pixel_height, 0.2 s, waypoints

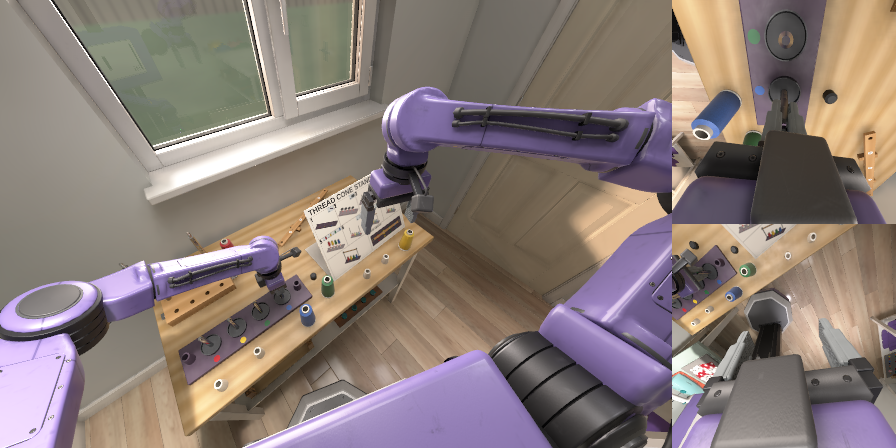R 112 355 317, 0 100 0, 95 0 31, 94. L -188 694 321, 0 100 0, -48 0 88, 11. Base. Camera 784, 0 76 65, 100 0 0

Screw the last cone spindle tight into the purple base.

R388219429500499500500 L278288088500500500489 B500500500
